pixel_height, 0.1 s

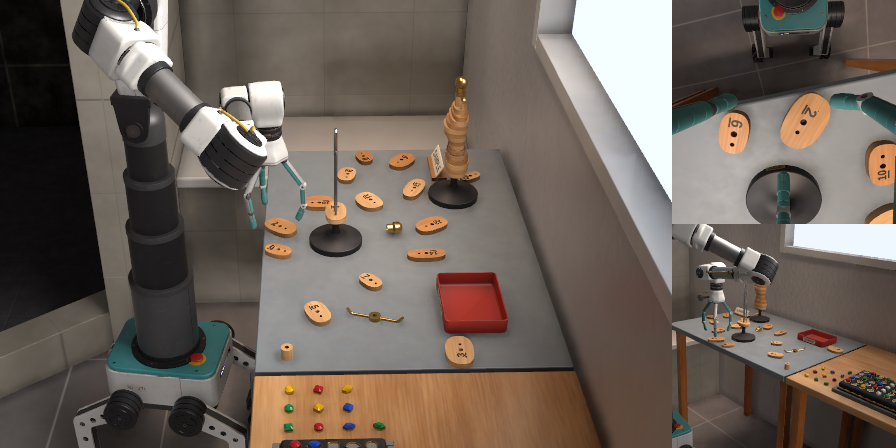R -148 1222 1939, 1 100 0, 65 0 76, 109, tips 0 -62 200, 53 30 200, -53 30 200. Base. Camera 1285, 0 54 84, 100 0 0

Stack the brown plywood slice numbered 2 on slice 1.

R272215055500496501501t500500500i500500500m499500500 B500500500
